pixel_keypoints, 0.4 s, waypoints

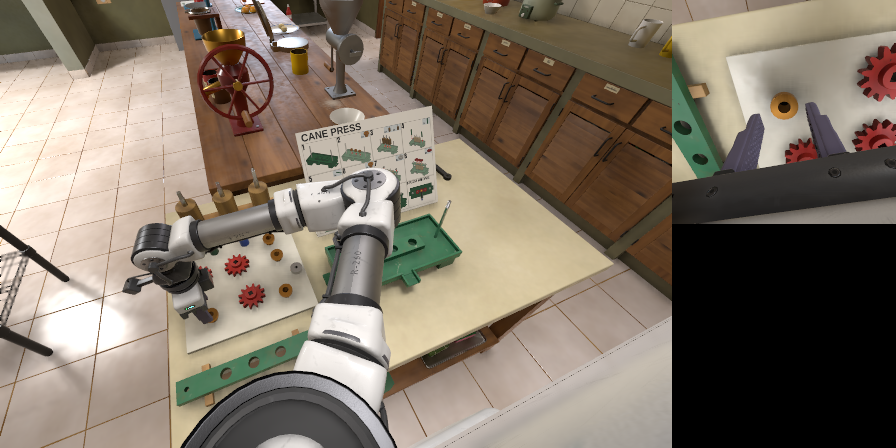R -295 187 650, 0 66 75, -46 -67 59, 46. Base. Head -22 49. Camera 681, 0 -66 -75

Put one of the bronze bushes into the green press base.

R355594545377650541371614538
